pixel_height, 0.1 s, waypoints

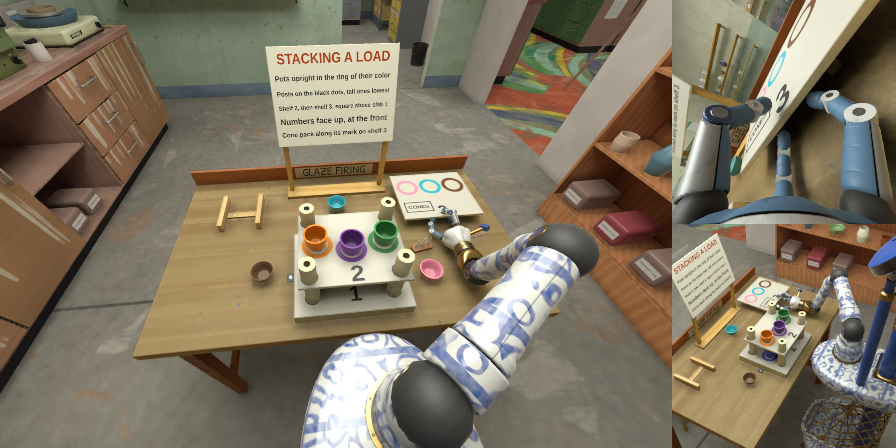R 390 694 647, -9 10 99, 2 99 -10, 50, tips 0 -25 146, 32 19 146, -33 19 146. Base. Head -6 49. Camera 738, 0 75 66, 100 0 0

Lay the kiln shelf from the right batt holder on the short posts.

R440210044500500500501t500500500i500500500m501499500 B500501500
